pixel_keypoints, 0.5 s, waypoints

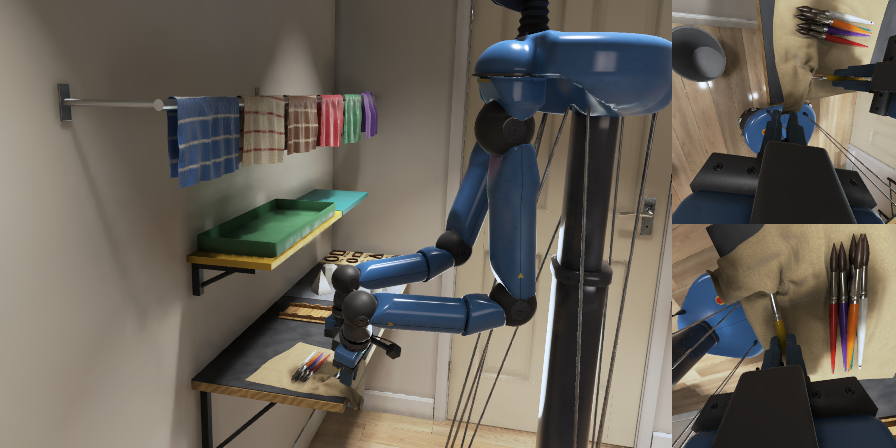R 21 356 1526, -2 98 21, -92 -10 38, 10. L 28 348 1365, -9 78 62, 48 -51 71, 11. Base. Camera 1468, 2 -98 -22

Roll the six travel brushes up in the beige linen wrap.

R513641496515709497509707496 L503663513505715505498723512 B500500500
